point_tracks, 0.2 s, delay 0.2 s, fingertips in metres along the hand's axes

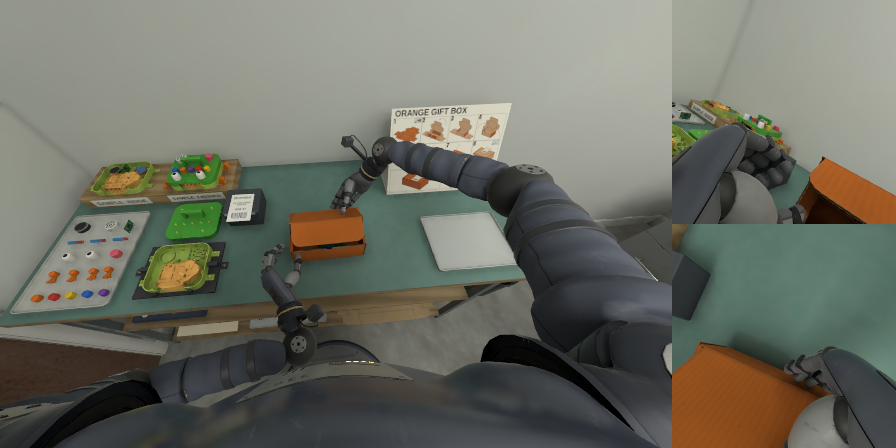R 8 -49 709, -45 89 8, -23 -20 95, 96, tips 16 -12 123, 21 106 124, 4 106 125, -12 107 122, -27 102 103. L -123 78 593, 19 -62 76, 86 48 18, 31, tips 15 -24 125, 21 -72 125, 4 -68 125, -12 -71 121, -28 -70 109. Base. Head -6 56. Camera 669, 0 -56 -83
0: (354.8, 173.0, 0.700)
1: (342.4, 210.1, 0.654)
2: (333.4, 205.1, 0.764)
3 thumb: (0.016, -0.012, 0.123)
4 index: (0.021, 0.106, 0.124)
5 middle: (0.004, 0.106, 0.125)
6 ring: (-0.012, 0.107, 0.122)
7 little: (-0.027, 0.102, 0.103)
10: (270.0, 290.9, 0.502)
11: (297.1, 256.7, 0.598)
12: (279.8, 247.9, 0.588)
13 thumb: (0.015, -0.024, 0.125)
14 index: (0.021, -0.072, 0.125)
15 middle: (0.004, -0.068, 0.125)
16 ring: (-0.012, -0.071, 0.121)
17 little: (-0.028, -0.070, 0.109)
base: (0.000, 0.000, 0.000)
head: (-0.105, 0.976)

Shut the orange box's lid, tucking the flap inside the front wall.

0: (354.7, 174.6, 0.705)
1: (342.4, 211.6, 0.660)
2: (333.5, 206.4, 0.770)
3 thumb: (0.014, -0.012, 0.123)
4 index: (0.021, 0.105, 0.124)
7 little: (-0.028, 0.104, 0.102)
10: (288.3, 299.1, 0.475)
11: (311.8, 267.9, 0.584)
12: (294.2, 253.4, 0.565)
13 thumb: (0.015, -0.019, 0.125)
14 index: (0.021, -0.075, 0.126)
15 middle: (0.004, -0.074, 0.125)
16 ring: (-0.012, -0.075, 0.121)
17 little: (-0.027, -0.077, 0.109)
